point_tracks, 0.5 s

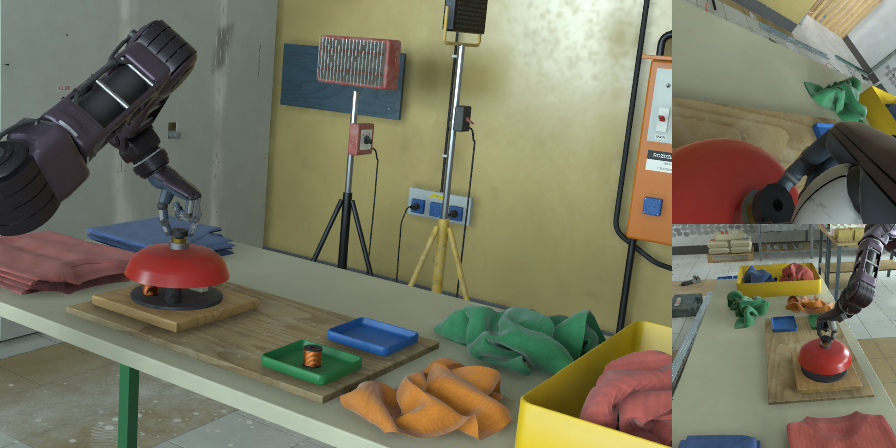R -275 10 1585, -8 98 20, 99 5 14, 15, tips 13 20 104, 12 57 106, 6 37 61, -9 34 54, -18 33 49. Base. Camera 505, 7 -98 -20
0: (182.1, 161.5, 1.561)
1: (169.3, 228.4, 1.582)
2: (189.2, 229.3, 1.587)
3: (0.013, 0.020, 0.104)
4: (0.012, 0.057, 0.106)
5: (0.006, 0.037, 0.061)
6: (-0.009, 0.034, 0.054)
7: (-0.018, 0.033, 0.049)
base: (0.000, 0.000, 0.000)

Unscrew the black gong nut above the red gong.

0: (181.9, 161.3, 1.560)
1: (176.8, 229.7, 1.575)
2: (181.7, 227.7, 1.594)
3: (0.015, 0.037, 0.100)
4: (0.016, 0.037, 0.100)
5: (0.006, 0.036, 0.055)
6: (-0.009, 0.033, 0.051)
7: (-0.017, 0.033, 0.045)
